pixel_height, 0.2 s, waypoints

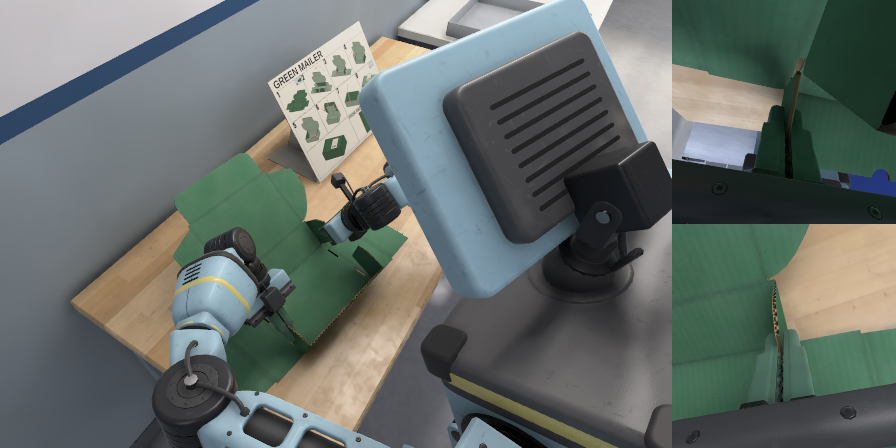R -25 761 651, -49 78 39, 63 1 78, 2. L -92 782 399, 49 78 -39, 63 -1 78, 2. Base. Camera 834, 0 75 66, 100 0 0

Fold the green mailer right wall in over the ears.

R325228075500499500498 L290333049501500501498 B500500500
